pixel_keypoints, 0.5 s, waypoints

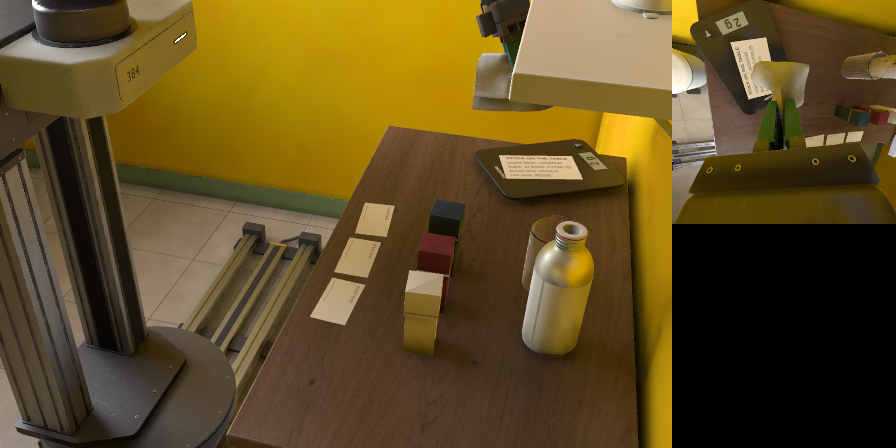R 299 -260 1202, 33 92 20, -3 22 -97, 7. Base. Camera 680, 0 -82 -57

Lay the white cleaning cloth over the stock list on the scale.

R698136537718235525721233529 B500500500
